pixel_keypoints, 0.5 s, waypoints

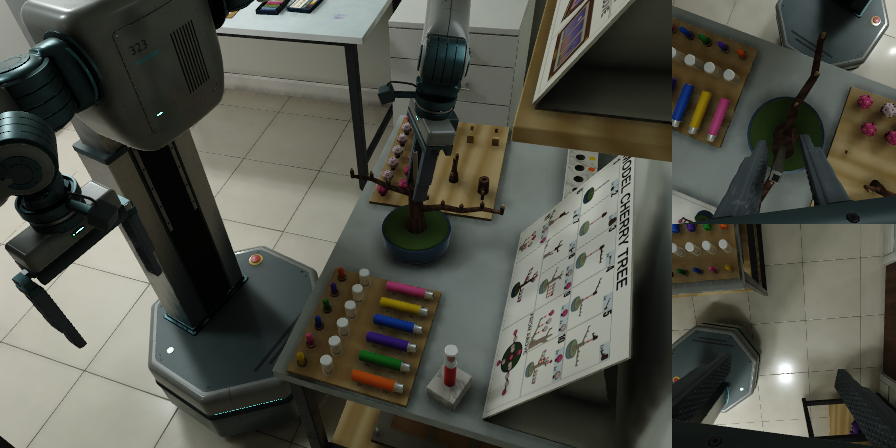R -306 106 766, 11 70 71, -55 63 -54, 128. L 154 -71 1054, -6 73 68, -14 -68 72, 39. Camera 868, -11 -70 -71

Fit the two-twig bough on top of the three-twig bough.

R243525500319559500237671500 L607306528588378522605401526
